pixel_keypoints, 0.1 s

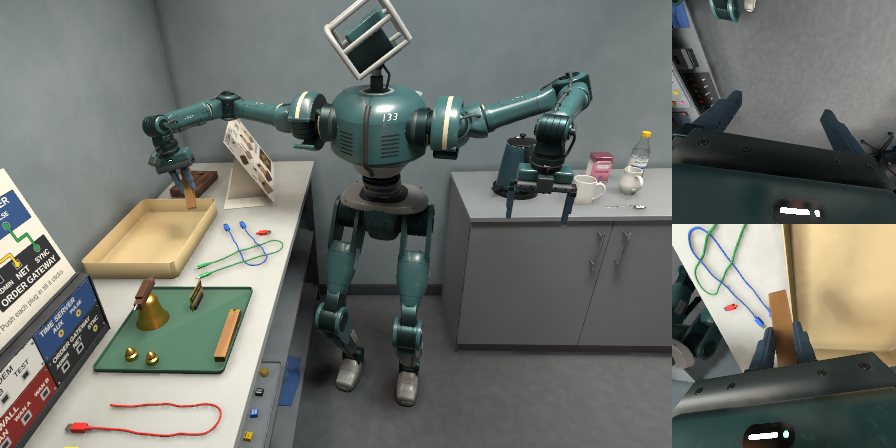R -469 -115 1404, 26 82 50, -96 25 10, 25. L 473 -20 1050, 4 87 49, 95 12 -30, 110. Base. Camera 750, -4 -87 -49

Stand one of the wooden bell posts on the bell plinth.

R336383532355430538349432537 L707415500 B500500500
